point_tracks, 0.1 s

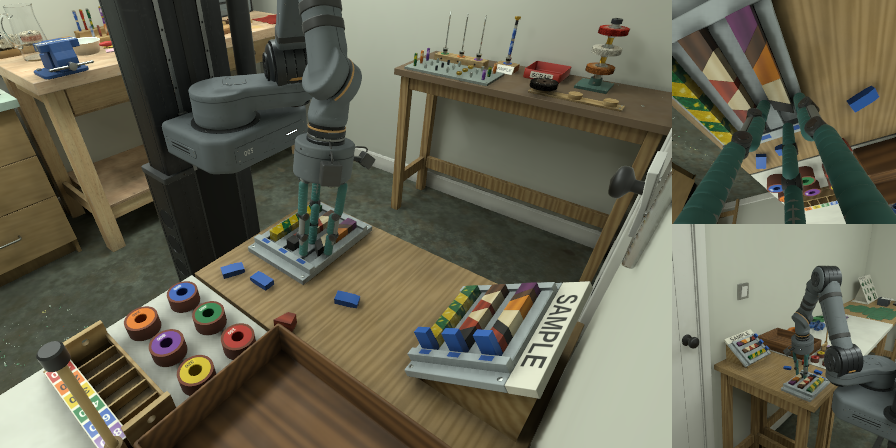R -39 37 779, -11 89 45, 95 23 -23, 38. Base. Camera 531, -1 -80 -59
0: (320.1, 183.3, 0.725)
1: (299.8, 239.2, 0.786)
2: (328.6, 246.7, 0.773)
base: (0.000, 0.000, 0.000)

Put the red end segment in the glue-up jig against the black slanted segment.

0: (319.9, 178.8, 0.720)
1: (299.4, 235.5, 0.780)
2: (328.5, 242.9, 0.767)
